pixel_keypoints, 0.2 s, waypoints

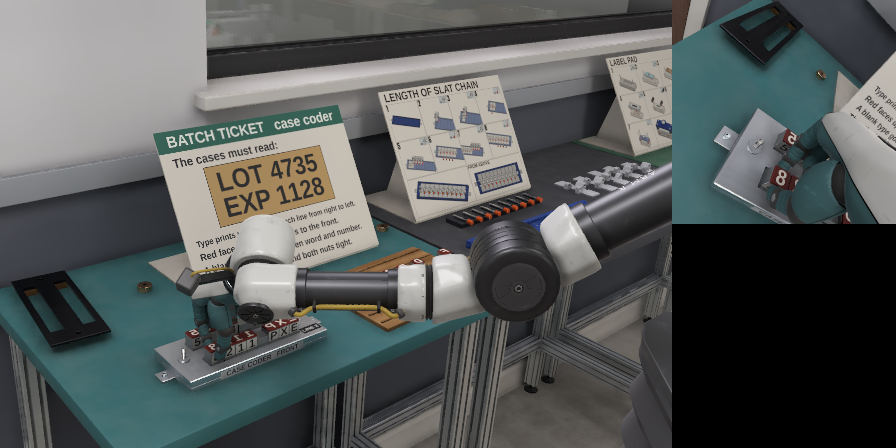R -177 180 1104, -5 92 39, -63 -33 70, 5, tips 15 33 124, 15 61 125, 7 45 62, -10 42 56, -22 42 51. Base. Camera 637, 5 -92 -38

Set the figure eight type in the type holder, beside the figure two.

R377573500382688501375678498t501504498i501494498m500500500r500500500l500500500 B500500500
